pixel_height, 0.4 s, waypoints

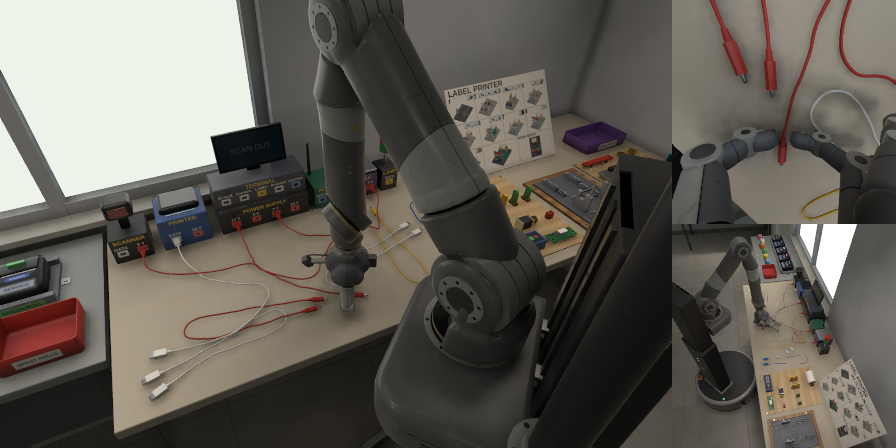R 12 811 724, 1 99 14, 4 -14 99, 14, tips 0 -20 157, 30 124 157, 0 18 159, -30 123 158. Base. Camera 816, -1 63 78, 100 2 0

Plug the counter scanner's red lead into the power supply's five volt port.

R347293006500500500486t500505498i500488510m500492496r500490508 B500500500
